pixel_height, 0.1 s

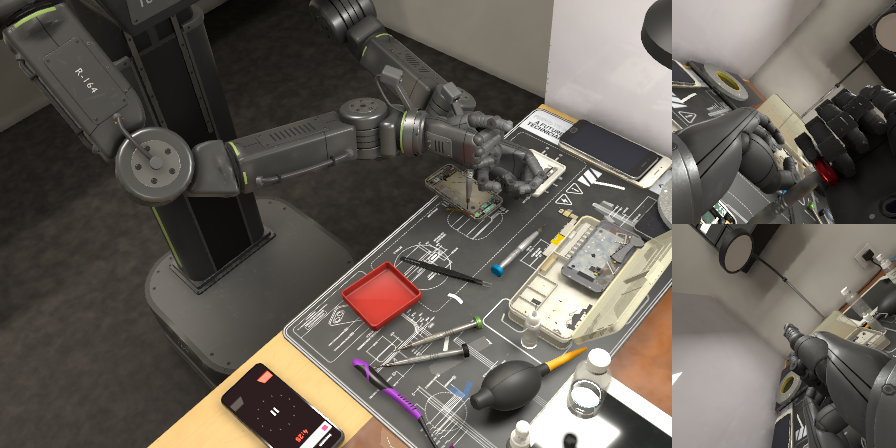R 168 600 687, 94 -4 34, 34 -4 -94, 0, tips 46 84 65, 19 39 48, 4 38 45, -11 35 39, -24 36 53. L 158 677 624, -19 0 -98, -98 0 19, 11, tips 15 -22 90, 14 -57 92, 5 -36 62, -8 -34 56, -18 -33 50. Base. Camera 763, -8 75 66, 99 11 0

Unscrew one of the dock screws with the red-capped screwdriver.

R512117164i500502499m500502500r500501499l500501500 L508193085500500500499t500500500i500500500m500500500r500500500l500500499 B500500500
